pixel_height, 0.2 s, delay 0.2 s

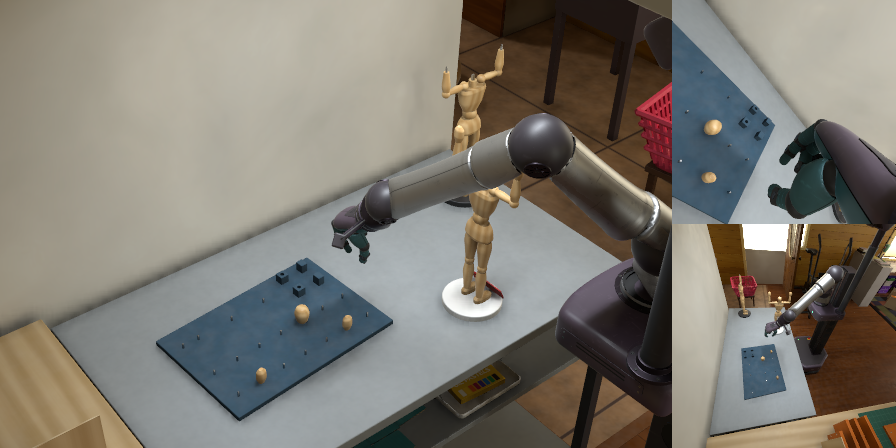R 42 1322 1624, 17 97 15, -66 0 75, 15, tips 15 26 124, 15 68 125, 6 44 74, -10 41 66, -21 39 60. Base. Camera 1517, 0 61 79, 100 0 0

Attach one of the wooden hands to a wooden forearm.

R346300089500500500499t500500500i500499500m500499499r500500499l500500500 B500500500
